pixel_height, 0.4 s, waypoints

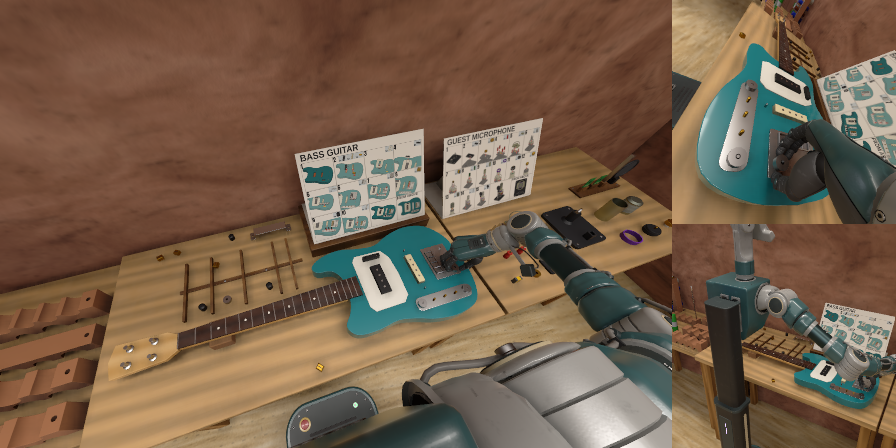R 365 696 359, -1 100 1, -99 -1 10, 24, tips 15 27 124, 24 65 125, 6 67 125, -10 41 58, -22 41 53. Base. Head -17 53. Camera 770, 0 80 60, 100 0 0

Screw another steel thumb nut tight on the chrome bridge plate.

R454266074500437499494t500505501i500503501m500493501r500499508l500498507 B500500500 E499500
